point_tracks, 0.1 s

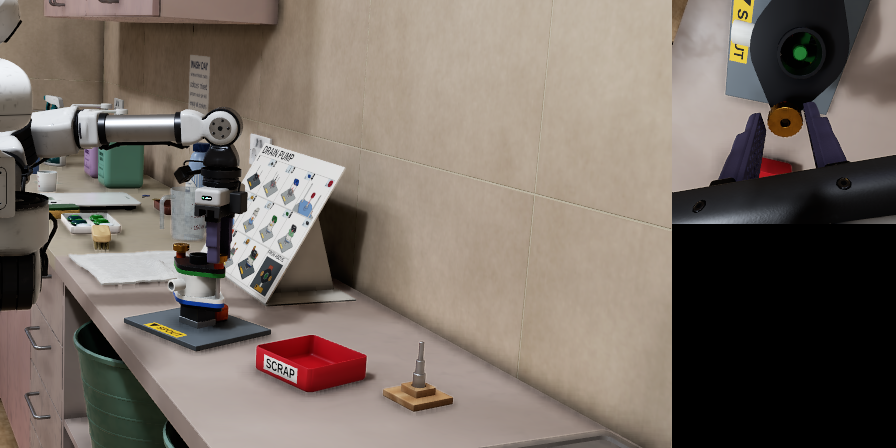R -206 52 1732, -5 98 18, 31 -15 94, 36. Base. Camera 1434, 6 -98 -18
0: (219.9, 185.3, 1.711)
1: (211.2, 255.8, 1.706)
2: (224.5, 250.0, 1.758)
base: (0.000, 0.000, 0.000)

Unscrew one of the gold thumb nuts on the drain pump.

0: (220.2, 185.5, 1.711)
1: (205.8, 255.0, 1.712)
2: (230.6, 251.3, 1.752)
